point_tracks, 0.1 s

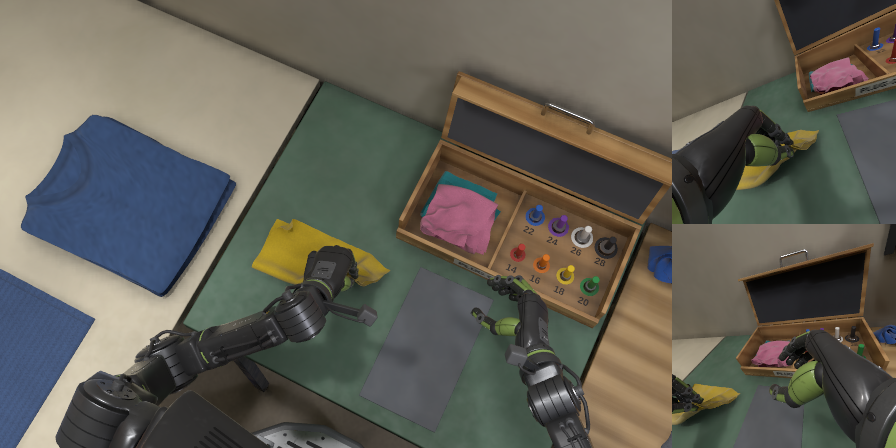R 254 126 1403, -60 -23 76, 54 -82 18, 41, tips 15 19 124, 21 75 125, 4 75 125, -12 76 122, -27 78 109. L 25 97 1508, 25 26 93, -16 96 -23, 0, tips 15 -41 126, 21 -54 127, 2 -49 125, -12 -47 122, -27 -49 110. Base. Camera 2371, -4 -35 -94
0: (543.2, 320.5, 1.312)
1: (477.1, 313.2, 1.398)
2: (495.5, 282.8, 1.409)
3: (0.015, 0.019, 0.124)
4: (0.021, 0.075, 0.125)
5: (0.004, 0.075, 0.125)
6: (-0.012, 0.076, 0.122)
7: (-0.027, 0.078, 0.109)
10: (331.6, 262.3, 1.397)
11: (347.9, 282.4, 1.506)
12: (349.7, 271.6, 1.511)
13: (0.015, -0.041, 0.126)
14: (0.021, -0.054, 0.127)
15: (0.002, -0.049, 0.125)
16: (-0.012, -0.047, 0.122)
17: (-0.027, -0.049, 0.110)
base: (0.000, 0.000, 0.000)

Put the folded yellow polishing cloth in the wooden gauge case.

0: (543.2, 320.5, 1.312)
1: (477.1, 313.2, 1.398)
2: (495.6, 282.7, 1.409)
6: (-0.012, 0.076, 0.121)
10: (324.8, 255.5, 1.387)
11: (345.2, 276.1, 1.495)
12: (347.3, 265.2, 1.499)
13: (0.020, -0.081, 0.104)
14: (0.019, -0.029, 0.115)
15: (0.005, -0.039, 0.120)
